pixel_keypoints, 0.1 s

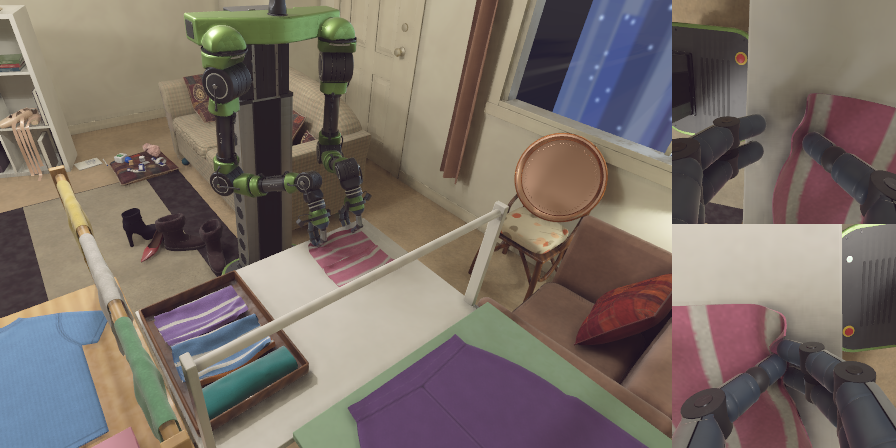R -67 68 1560, -6 79 61, -57 -53 63, 0, tips 0 -7 146, 12 3 148, -12 5 148. L 54 7 1645, -13 73 68, 60 60 -53, 28, tips 0 23 145, 12 -22 147, -12 -23 146. Base. Camera 1004, 5 -80 -59

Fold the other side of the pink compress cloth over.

R482487500t500511495i500490496m500492497 L516465505516507501510499499t500499500i500501500m500501500 B500500500
